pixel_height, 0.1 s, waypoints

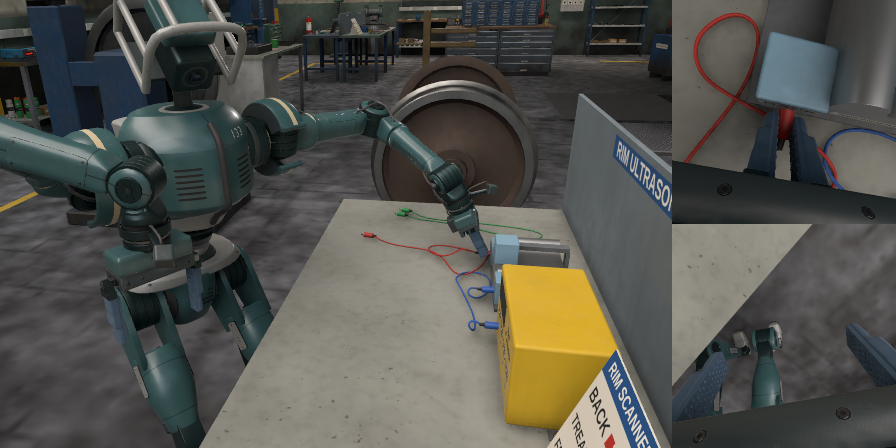R -267 430 703, 0 100 0, -71 0 -71, 110. L 354 592 1258, 46 88 -8, -20 1 -98, 12. Base. Camera 633, -1 38 93, 100 2 0

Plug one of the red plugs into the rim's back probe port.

R160317203500500500500 L487248043499500497488 B500500500
